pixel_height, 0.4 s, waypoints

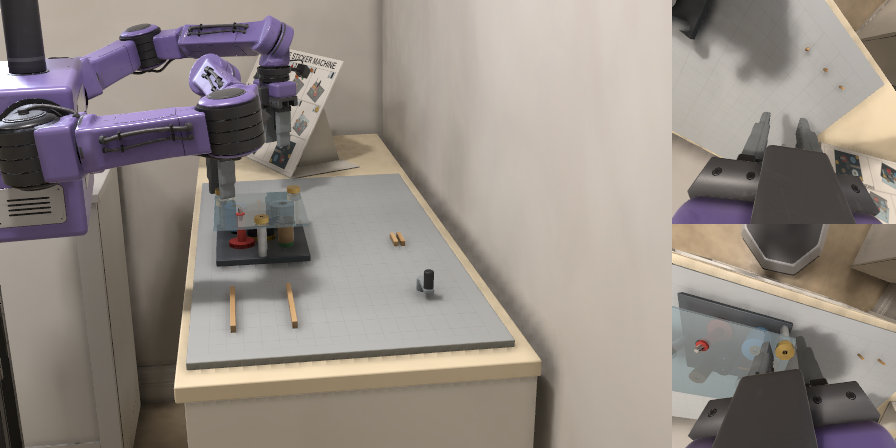R -226 474 1628, 0 100 0, -56 0 83, 35. L -134 431 1857, 0 100 0, -61 0 79, 39. Base. Camera 574, -1 32 95, 100 2 0

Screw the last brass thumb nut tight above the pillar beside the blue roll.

R221188100500466500479 L276137144
